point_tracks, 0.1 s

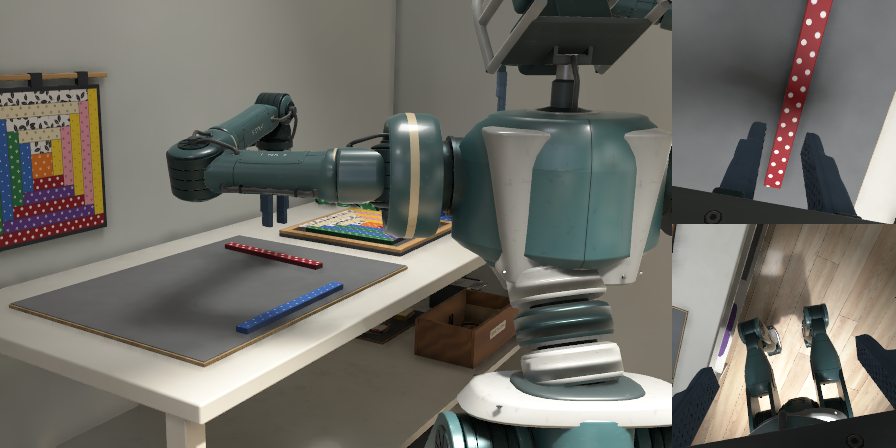R 360 -212 1421, -1 97 22, 100 1 2, 110. L -117 -10 1505, -1 97 23, 62 -17 77, 30. Base. Camera 419, 1 -97 -22
0: (538.3, 38.0, 1.394)
1: (498.0, 105.6, 1.420)
2: (569.2, 106.4, 1.423)
10: (273.5, 155.7, 1.478)
11: (282.5, 215.7, 1.524)
12: (264.9, 219.9, 1.486)
base: (0.000, 0.000, 0.000)

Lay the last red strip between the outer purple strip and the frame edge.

0: (538.2, 38.0, 1.394)
1: (498.0, 105.6, 1.420)
2: (569.2, 106.3, 1.423)
10: (273.5, 157.0, 1.479)
11: (282.4, 216.9, 1.525)
12: (264.8, 221.2, 1.487)
